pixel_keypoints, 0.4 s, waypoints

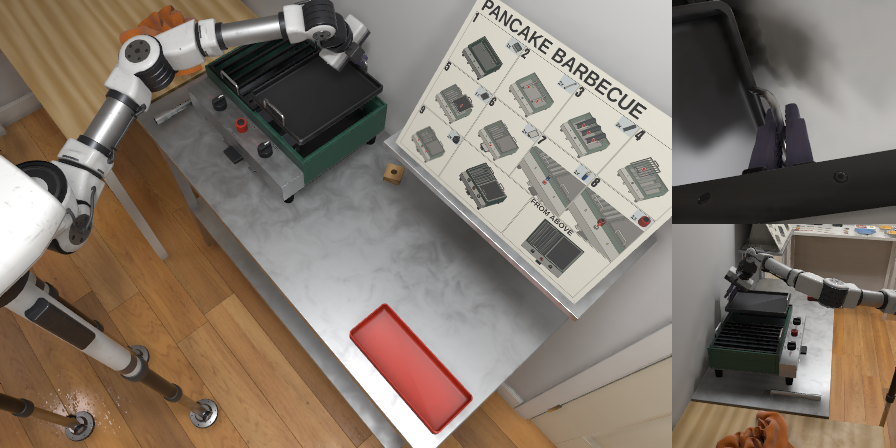R 59 -397 1256, 41 7 91, 63 -74 -23, 5. Base. Camera 1133, 0 -47 -88

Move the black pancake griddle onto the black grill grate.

R500214487519252487524243488
